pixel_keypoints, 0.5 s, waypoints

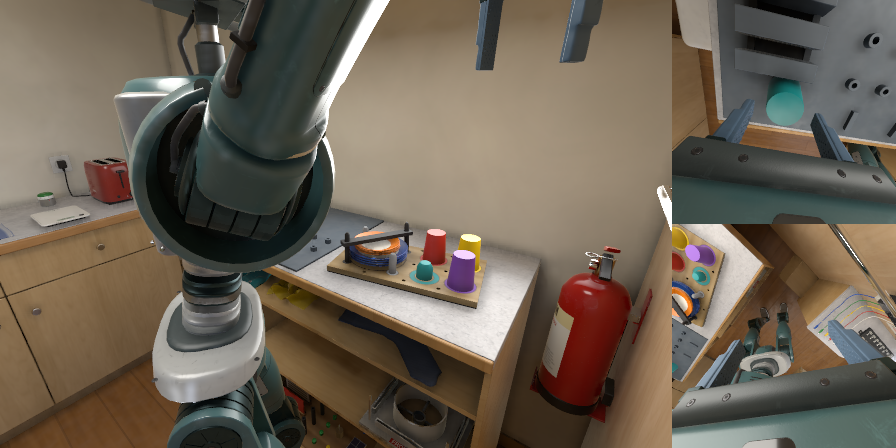R 203 -183 359, 2 93 37, 28 35 -89, 110. L -356 -78 1233, 3 93 38, 76 22 -61, 76. Base. Camera 1341, -2 -93 -37

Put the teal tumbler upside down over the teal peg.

R709094500 L402440514 B500500500
